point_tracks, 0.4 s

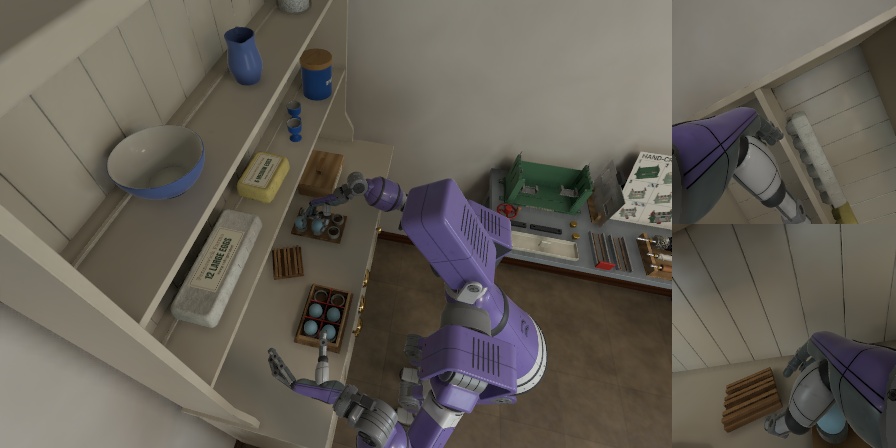R -83 8 1340, -30 95 12, -91 -32 25, 36, tips 15 11 124, 15 82 126, 7 43 74, -10 40 66. L -82 264 804, -32 -82 47, 94 -32 8, 96, tips 15 12 123, 21 -106 124, 4 -106 125, -13 -107 122. Base. Camera 1197, 0 -60 -80
0: (322.1, 193.7, 1.326)
1: (319.2, 227.7, 1.333)
2: (305.3, 222.6, 1.347)
3: (0.015, 0.011, 0.124)
4: (0.015, 0.082, 0.126)
5: (0.007, 0.043, 0.074)
6: (-0.010, 0.040, 0.066)
10: (313.5, 401.3, 0.747)
11: (322.5, 334.4, 0.808)
12: (272.0, 352.9, 0.799)
13: (0.015, 0.012, 0.123)
14: (0.021, -0.106, 0.124)
15: (0.004, -0.106, 0.125)
16: (-0.013, -0.107, 0.122)
base: (0.000, 0.000, 0.000)

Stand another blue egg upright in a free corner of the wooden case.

0: (334.3, 185.5, 1.372)
1: (326.1, 217.4, 1.384)
2: (314.5, 210.3, 1.405)
3: (0.015, 0.012, 0.124)
4: (0.016, 0.082, 0.126)
5: (0.007, 0.044, 0.073)
6: (-0.010, 0.040, 0.065)
10: (313.4, 401.3, 0.747)
11: (322.4, 334.5, 0.809)
12: (271.9, 353.0, 0.799)
